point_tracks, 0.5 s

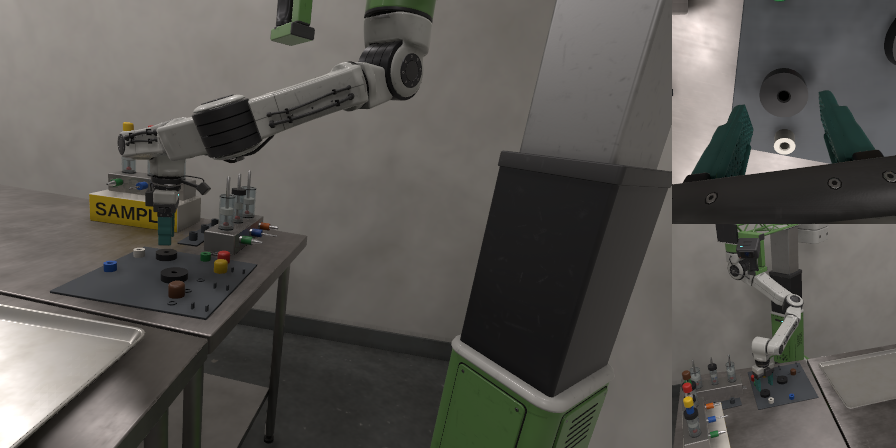R -429 31 930, -12 96 25, 30 27 -91, 61. Base. Camera 373, 12 -96 -24
0: (165.9, 188.4, 0.900)
1: (167.4, 230.5, 0.967)
2: (163.6, 240.1, 0.893)
base: (0.000, 0.000, 0.000)

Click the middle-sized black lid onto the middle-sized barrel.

0: (165.8, 205.6, 0.911)
1: (167.3, 246.0, 0.977)
2: (163.6, 256.8, 0.903)
